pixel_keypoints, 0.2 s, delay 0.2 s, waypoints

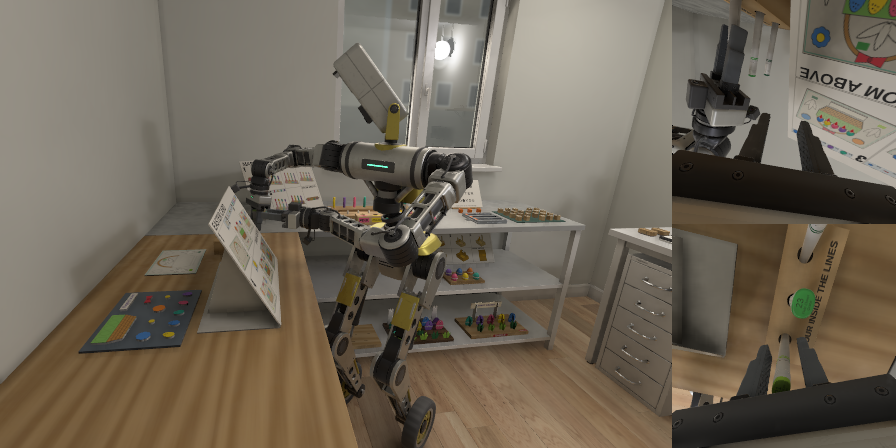R -294 7 1319, -15 97 21, -59 -25 77, 32. L -223 -33 1184, -96 -11 24, -26 27 -93, 34. Base. Camera 495, 4 -96 -29

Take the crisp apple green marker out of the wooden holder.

R423454501422505501416500501 L466489499428486500435480500 B500500500
